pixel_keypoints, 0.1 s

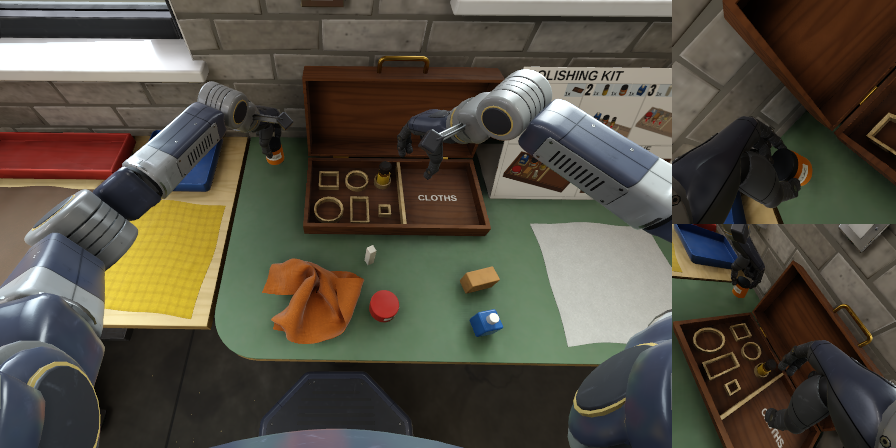R 161 -126 645, 0 51 86, -49 -75 45, 56, tips 15 11 124, 24 82 126, 6 82 125, -10 40 66, -22 39 60. L -157 -197 812, 1 51 86, -25 83 -50, 25, tips 15 -19 124, 15 -74 126, 6 -44 68, -10 -40 60, -21 -39 55. Base. Head 0 59. Camera 676, 0 -52 -86

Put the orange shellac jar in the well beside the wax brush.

R610372481604461481581420484t500500500i500500500r500500500l500500500 L439324455445392465450379457t501486497i501514497m500500497r500500498l500500498 B500500500
